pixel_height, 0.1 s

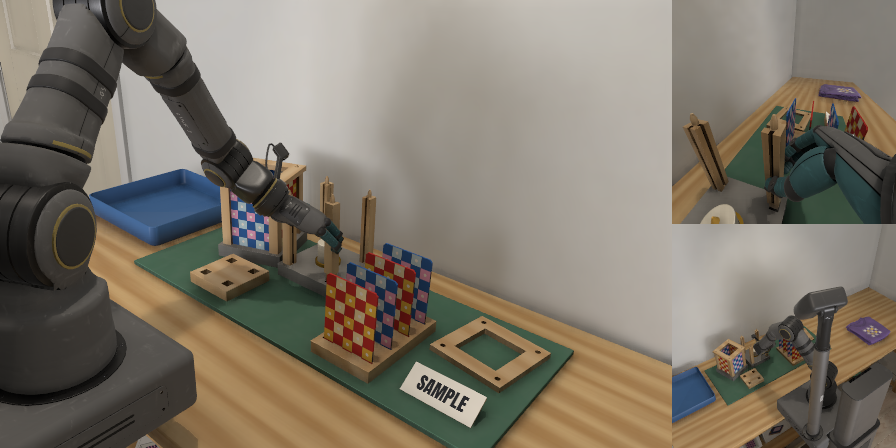R 2 443 913, 44 76 49, 70 6 -72, 14, tips 13 25 105, 18 51 105, 4 53 105. Base. Camera 559, 1 41 91, 100 -3 0

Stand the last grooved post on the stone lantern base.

R329243109500500500486t500507498i500496499m500498499 B500500500
